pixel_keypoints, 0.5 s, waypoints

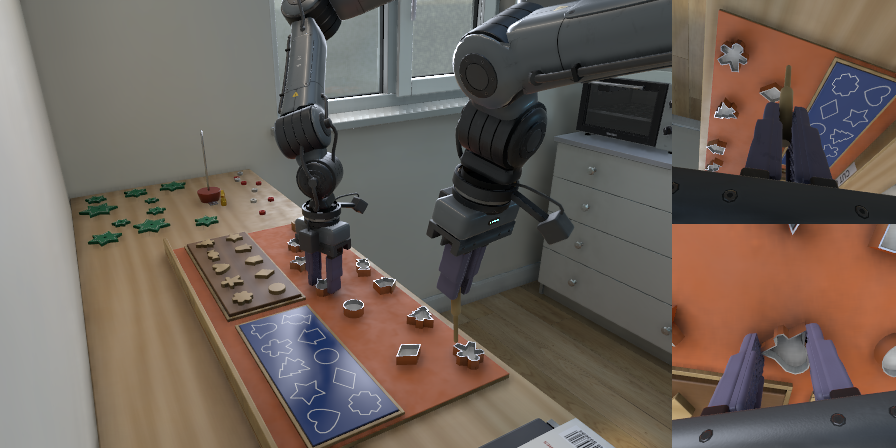R -22 107 965, 3 92 39, 75 24 -62, 38. L 147 73 637, -11 83 55, -81 25 -53, 11. Base. Camera 499, -3 -92 -39

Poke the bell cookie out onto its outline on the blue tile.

R481470480473557476495566486 L637465518603588521614582513 B500500500
